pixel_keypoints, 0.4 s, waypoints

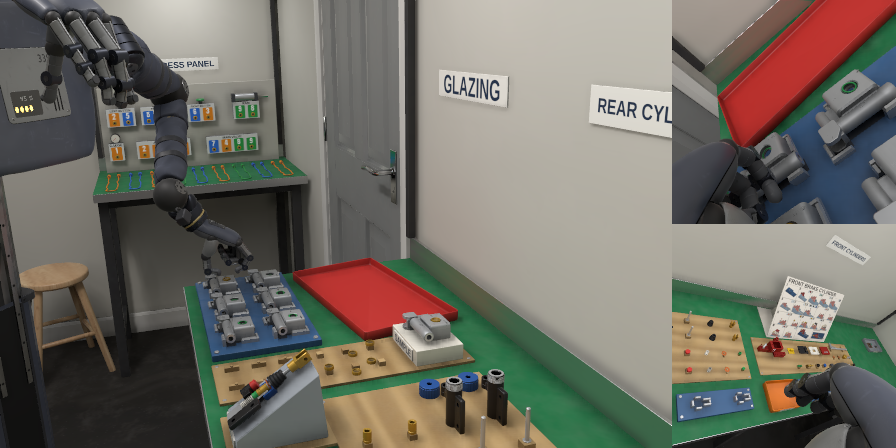R -278 -145 747, 3 96 27, 90 9 -43, 96, tips 15 -12 123, 21 106 124, 4 106 125, -13 107 122, -28 104 102. L -242 116 1511, 5 96 28, -96 12 -25, 17, tips 17 -25 107, 17 -69 108, 7 -44 74, -10 -40 66, -21 -39 59. Base. Camera 566, -3 -96 -27

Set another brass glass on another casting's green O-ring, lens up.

R236139500 L412509417407593418427588420t500500500i501501500m500500500r500500500l501500500 B500500500
